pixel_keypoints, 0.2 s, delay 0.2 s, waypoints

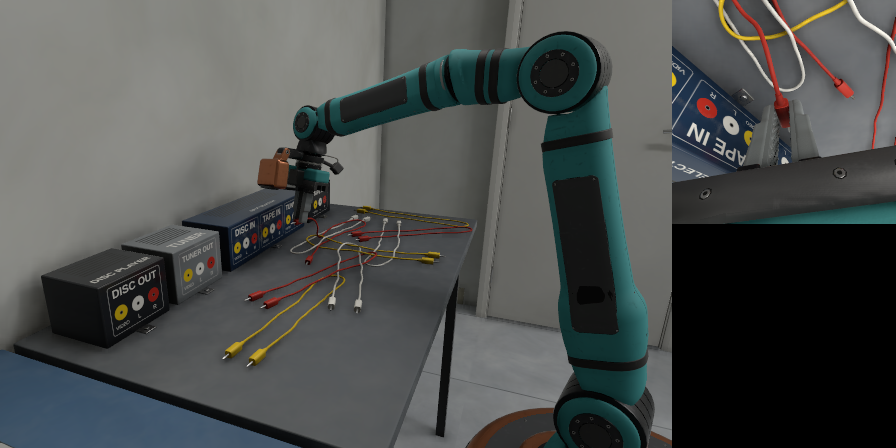R -88 -17 1111, -17 98 12, 72 21 -66, 12. Camera 1198, 1 -96 -29

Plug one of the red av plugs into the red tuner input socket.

R488407576478469592477472595
